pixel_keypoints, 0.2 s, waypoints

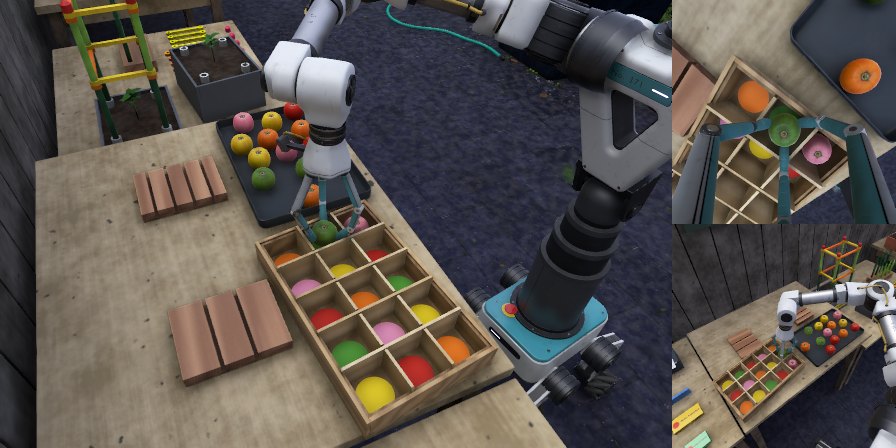R -20 13 933, -3 76 65, 80 -37 48, 44, tips 0 -28 199, 26 15 199, -23 14 199. Base. Camera 736, 1 -70 -71

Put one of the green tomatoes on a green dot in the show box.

R489431501476517502501500499t500499500i501500500m499500500 B500500500
